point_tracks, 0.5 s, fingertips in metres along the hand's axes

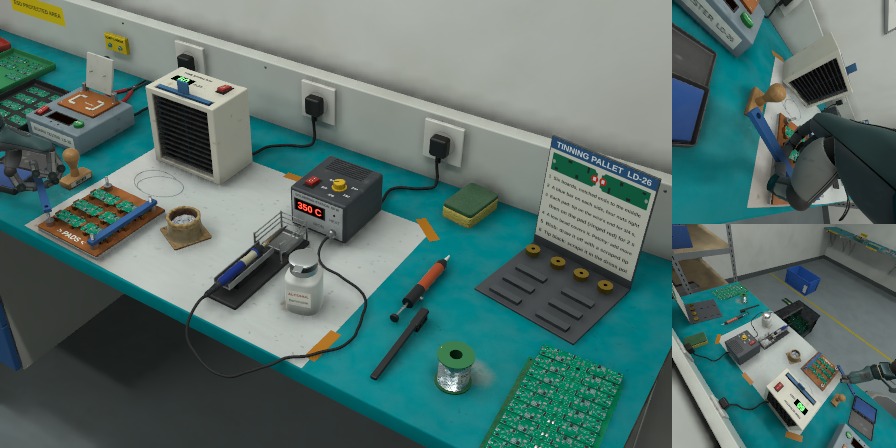R -543 -60 1539, 14 93 33, 90 -26 36, 3, tips 19 33 107, 19 58 108, 7 45 62. Base. Camera 917, 0 -80 -60
0: (24.6, 127.7, 1.499)
1: (35.4, 192.2, 1.535)
2: (48.1, 189.1, 1.543)
3 thumb: (0.019, 0.033, 0.107)
4 index: (0.019, 0.058, 0.108)
5 middle: (0.007, 0.045, 0.062)
base: (0.000, 0.000, 0.000)

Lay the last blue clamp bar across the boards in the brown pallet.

0: (25.0, 130.7, 1.503)
1: (36.5, 194.7, 1.539)
2: (47.5, 192.0, 1.546)
3 thumb: (0.020, 0.039, 0.104)
4 index: (0.020, 0.050, 0.104)
base: (0.000, 0.000, 0.001)
